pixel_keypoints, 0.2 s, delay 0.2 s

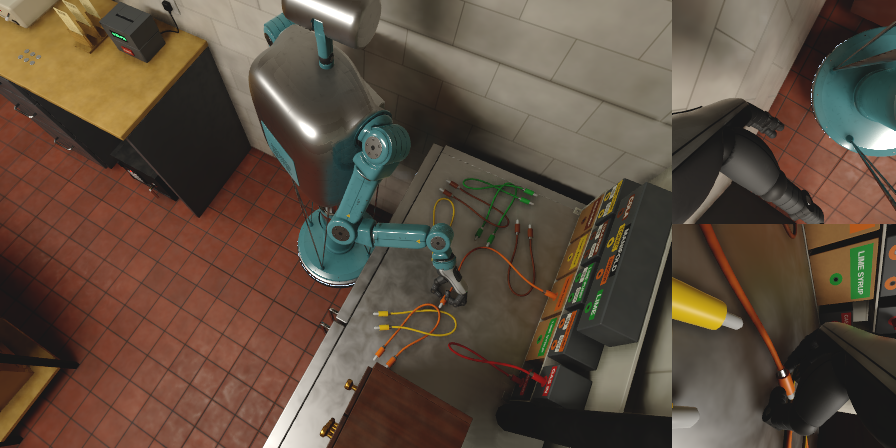R 324 233 1213, -29 74 60, 80 53 -27, 12, tips 17 28 106, 18 65 108, 6 44 74. L -55 -287 1886, -56 69 45, -47 18 -86, 96, tips 15 12 123, 21 -106 124, 4 -106 125. Base. Camera 2282, -5 -39 -92

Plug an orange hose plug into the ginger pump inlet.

R624574502602610501609617503t501505500i500496500m500500500 L502378500481409500493407500m500500500 B500500500
